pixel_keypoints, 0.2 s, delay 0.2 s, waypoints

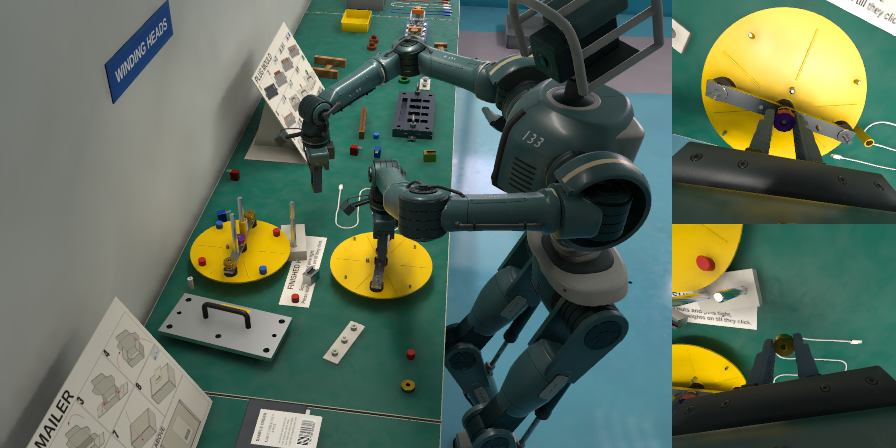R -50 -101 1814, 0 80 60, -19 -58 79, 25. L 106 59 1665, 0 80 60, 2 -60 80, 26. Base. Camera 1135, 0 -80 -60

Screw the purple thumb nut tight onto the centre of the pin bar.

R479378500480442505479436495 L546475501547535492541540509 B500500500
